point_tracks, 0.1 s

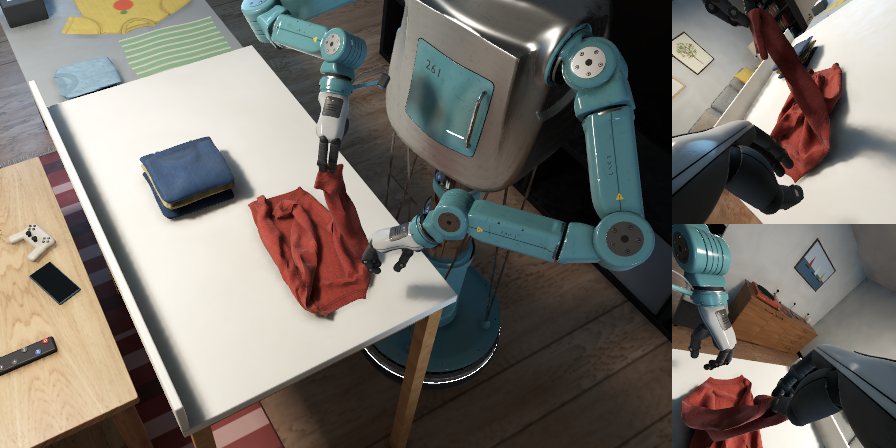R -10 -117 1317, -7 76 64, -25 61 -75, 0, tips 15 43 123, 21 55 125, 5 54 124. L 105 84 1357, -2 65 76, 99 10 -6, 24, tips 15 -28 124, 21 -66 126, 4 -66 126. Base. Camera 1171, 3 -65 -76
0: (334.4, 110.5, 1.240)
1: (331.4, 160.8, 1.324)
2: (328.8, 166.3, 1.309)
3: (0.015, 0.043, 0.123)
4: (0.021, 0.055, 0.125)
5: (0.005, 0.054, 0.124)
10: (391.8, 226.3, 1.266)
11: (397.4, 265.4, 1.356)
12: (376.0, 263.2, 1.358)
13: (0.015, -0.028, 0.124)
14: (0.021, -0.066, 0.126)
15: (0.004, -0.066, 0.126)
base: (0.000, 0.000, 0.000)

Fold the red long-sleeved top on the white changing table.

0: (334.6, 110.5, 1.240)
1: (331.5, 160.8, 1.324)
2: (329.0, 166.3, 1.309)
3: (0.020, 0.077, 0.104)
4: (0.019, 0.029, 0.112)
5: (0.005, 0.044, 0.118)
10: (383.2, 226.1, 1.284)
11: (389.3, 264.7, 1.374)
12: (368.1, 262.0, 1.377)
13: (0.015, -0.027, 0.124)
15: (0.004, -0.066, 0.125)
